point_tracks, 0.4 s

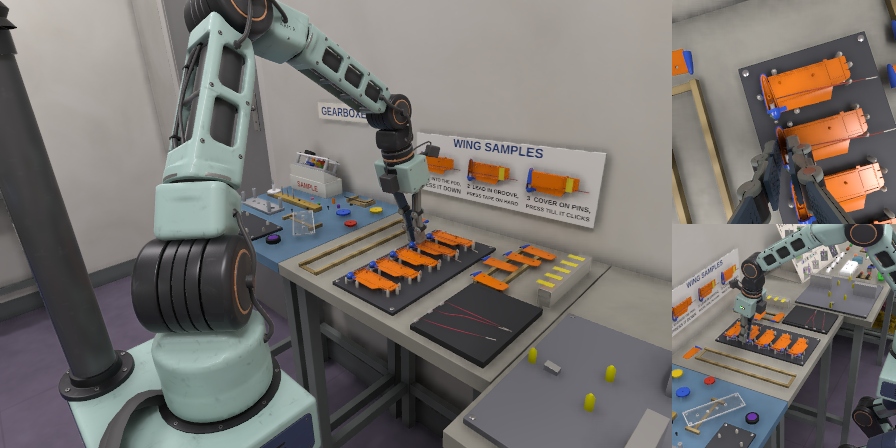R 178 21 940, 27 84 46, 62 21 -75, 10. Base. Camera 423, -7 -92 -38
0: (404.0, 184.6, 0.885)
1: (409.6, 230.8, 0.952)
2: (419.9, 233.8, 0.929)
base: (0.000, 0.000, 0.000)

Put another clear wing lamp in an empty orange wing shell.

0: (403.9, 182.6, 0.883)
1: (409.6, 229.0, 0.950)
2: (419.9, 232.0, 0.927)
